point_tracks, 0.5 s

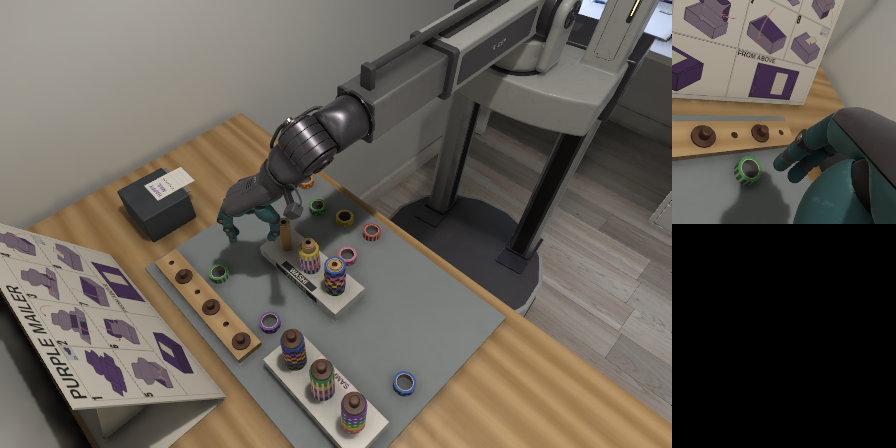R -151 19 847, 1 64 77, -100 -4 5, 53, tips 15 14 122, 24 81 123, 6 81 124, -9 31 77, -18 31 68. Base. Camera 805, -1 -64 -77
0: (239.9, 186.9, 0.755)
1: (271.0, 234.2, 0.845)
2: (231.3, 232.6, 0.849)
3: (0.015, 0.014, 0.122)
4: (0.024, 0.081, 0.123)
5: (0.006, 0.081, 0.124)
6: (-0.009, 0.031, 0.077)
7: (-0.018, 0.031, 0.068)
base: (0.000, 0.000, 0.000)

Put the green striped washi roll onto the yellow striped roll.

0: (201.5, 216.5, 0.810)
1: (229.2, 266.4, 0.888)
2: (203.2, 247.8, 0.916)
5: (0.006, 0.080, 0.123)
6: (-0.008, 0.031, 0.077)
7: (-0.018, 0.032, 0.070)
